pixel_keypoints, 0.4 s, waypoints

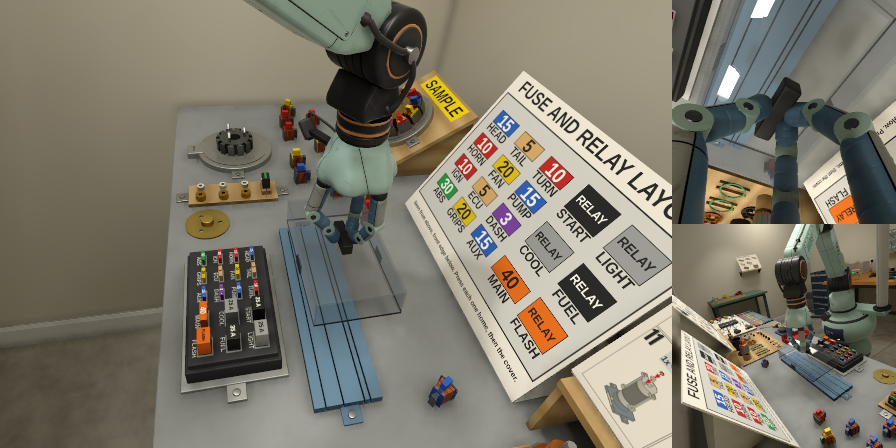R 16 11 582, -8 74 66, 97 -10 23, 5, tips 0 -18 145, 5 5 144, -4 5 145. Base. Camera 520, 9 -74 -66

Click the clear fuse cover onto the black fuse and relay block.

R416396405392524408446516427t500536473i462477456m538476452 B500500500
